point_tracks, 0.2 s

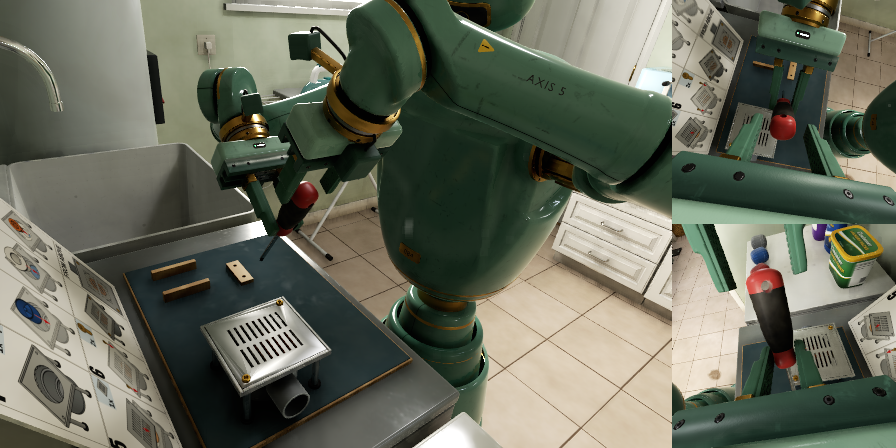R -70 -2 569, 41 88 -24, -80 22 -56, 27. L -33 -44 500, -41 48 78, 80 -22 55, 52. Base. Camera 499, 8 -87 -48
0: (249.8, 146.2, 0.598)
1: (297.1, 217.8, 0.582)
2: (266.8, 225.4, 0.556)
10: (351.5, 116.3, 0.406)
11: (331.6, 180.1, 0.520)
12: (279.9, 190.7, 0.480)
base: (0.000, 0.000, 0.000)

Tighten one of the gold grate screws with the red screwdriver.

0: (249.7, 146.2, 0.598)
1: (288.8, 219.9, 0.575)
2: (275.5, 223.2, 0.563)
10: (339.8, 136.6, 0.429)
11: (322.9, 193.3, 0.543)
12: (272.9, 204.3, 0.503)
